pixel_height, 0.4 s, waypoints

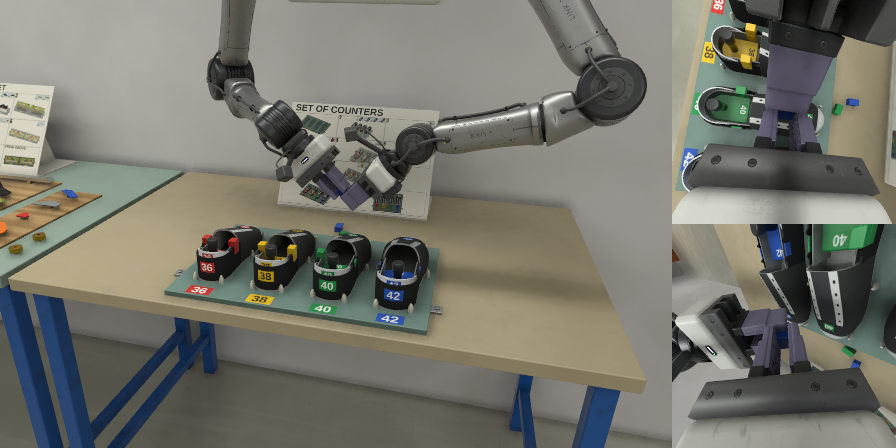R 11 350 1000, 70 69 -18, -67 72 17, 14. L 39 369 996, -69 70 17, 24 0 97, 17. Base. Camera 538, 1 39 92, 100 -2 0

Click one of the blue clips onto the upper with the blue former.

R337187187500500500486 L351197169500500500513
